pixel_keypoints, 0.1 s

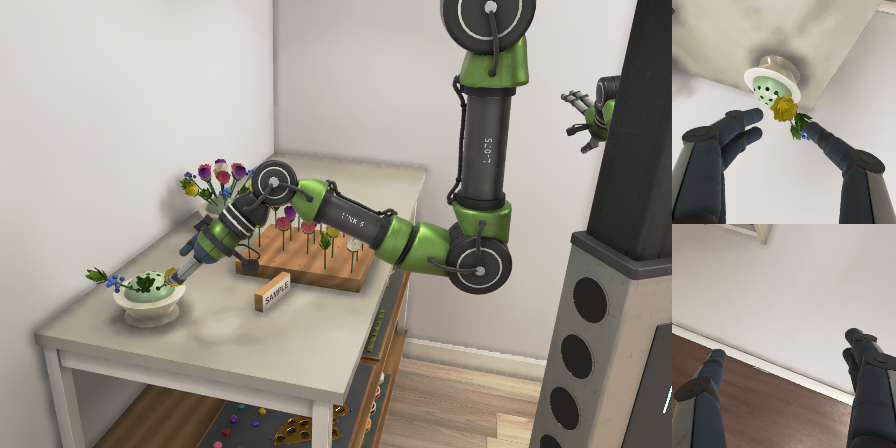R 623 -261 1470, -6 -18 98, -36 -92 -19, 126, tips 0 -75 146, 12 74 147, -12 74 147. L -270 74 999, -68 43 59, -29 58 -76, 46, tips 0 32 146, 12 -31 146, -12 -31 146. Base. Camera 1471, 3 -92 -39

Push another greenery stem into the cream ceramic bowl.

R763348500i500500500m500500500 L390491512346557514367522517t500500500i500501500m500500500 B500500500
